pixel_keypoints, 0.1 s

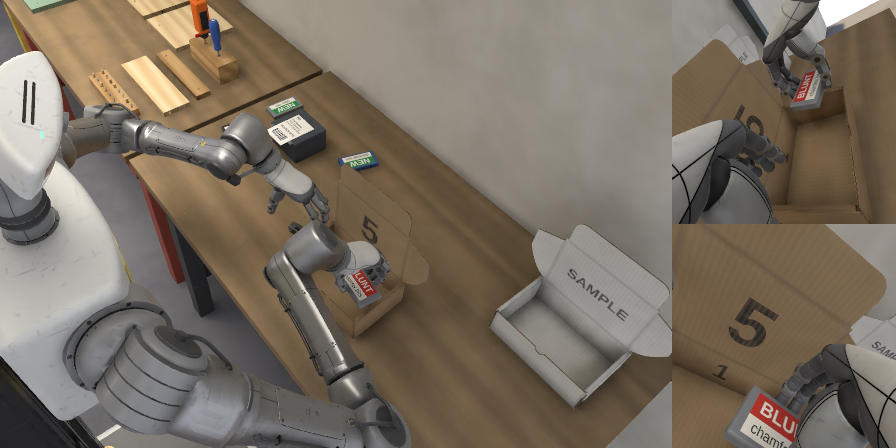R 46 117 1250, 0 63 77, 87 -38 32, 51, tips 13 16 134, 25 82 136, 7 83 135, -11 83 131. L -93 -13 1335, -2 64 77, -95 -24 18, 104, tips 9 10 133, 25 -112 135, 7 -112 135, -11 -113 132. Base. Camera 1176, 3 -64 -77

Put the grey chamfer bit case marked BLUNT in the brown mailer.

R507512533497571531516552530t501523496i499487498m500492498r500496499 L457436500t500499500i500500501m500500500r500500500 B500500500
